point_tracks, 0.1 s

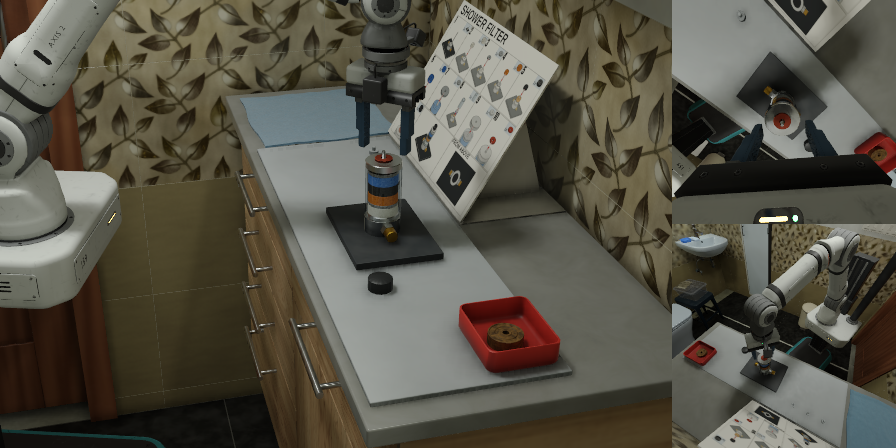R 75 -126 1477, 1 89 46, 87 22 -44, 60. Base. Camera 1604, 0 -89 -46
0: (384.8, 65.9, 1.422)
1: (360.7, 136.4, 1.495)
2: (407.2, 145.9, 1.460)
base: (0.000, 0.000, 0.000)

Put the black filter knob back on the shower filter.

0: (384.4, 63.2, 1.389)
1: (359.8, 136.7, 1.458)
2: (407.0, 143.8, 1.432)
